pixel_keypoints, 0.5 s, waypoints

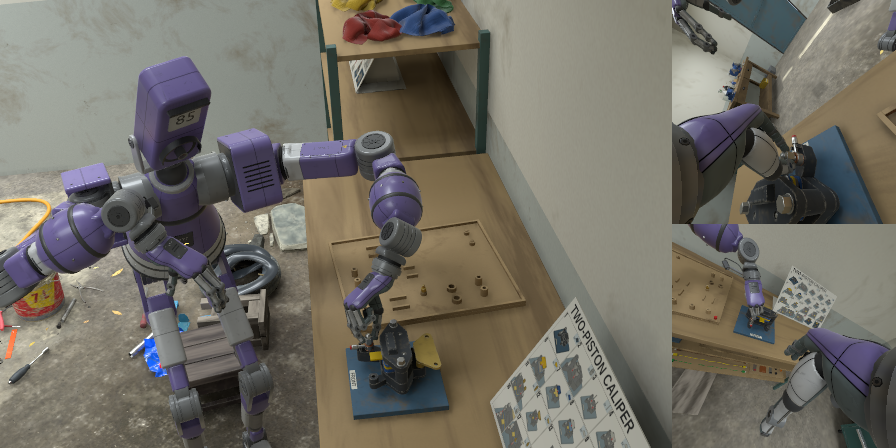R -274 140 1499, 8 83 55, 94 11 -31, 96, tips 15 -12 123, 21 106 124, 4 106 125, -13 107 122. L 68 238 1621, 18 97 17, 93 -22 28, 4, tips 16 -33 124, 17 -60 125, 7 -44 64, -10 -41 57. Base. Camera 2014, -7 -83 -55

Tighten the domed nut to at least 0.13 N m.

R349530500 L523585500535665499526667501t501484494i502516494m500499499r500499499
